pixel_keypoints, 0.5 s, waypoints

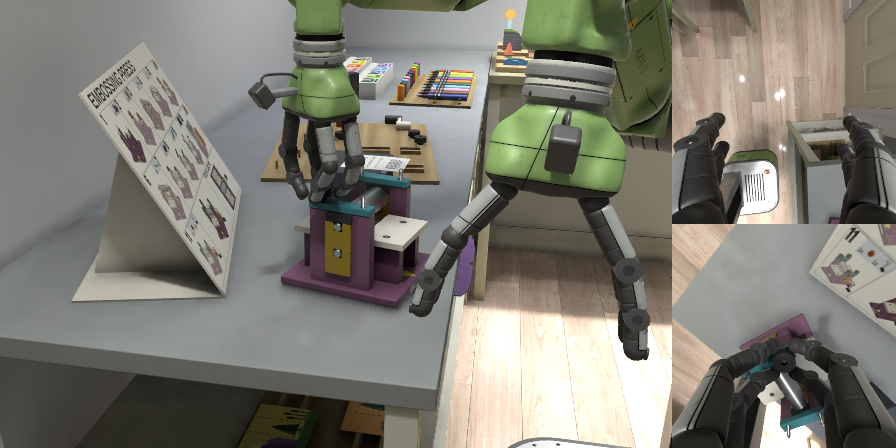R -18 -44 917, 0 93 37, -61 -29 74, 9, tips 19 -13 147, 18 12 146, -18 12 147, -18 -13 146. L 138 65 549, -13 98 16, -96 -17 24, 126, tips 18 74 147, 18 -74 147, -18 -74 147, -18 74 147. Base. Camera 1229, 0 -93 -36

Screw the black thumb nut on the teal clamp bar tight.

R483297501498445510471443491t500501499i500500501m500500500r500500500 L718387500 B500500500
